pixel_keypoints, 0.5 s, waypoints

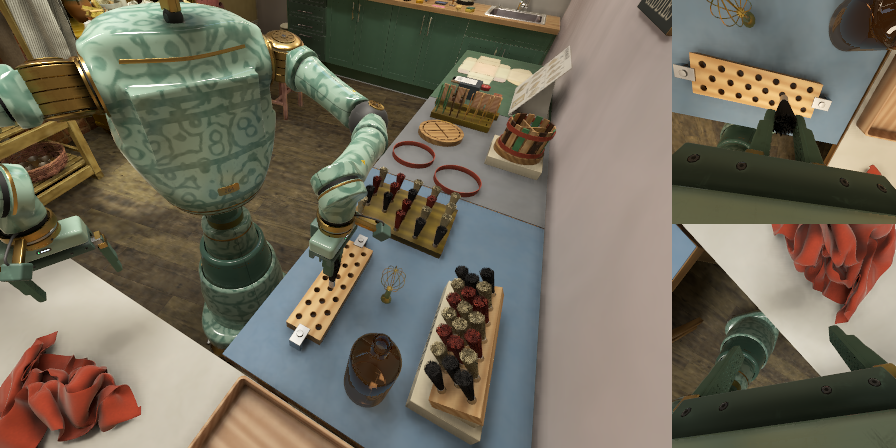R -477 102 560, -6 70 72, -82 38 -44, 110. L -8 85 631, -6 69 72, -47 62 -63, 24. Base. Camera 710, 6 -69 -72

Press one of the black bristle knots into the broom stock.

R203516500284557500201605500 L485569503481624513486613489 B500500500
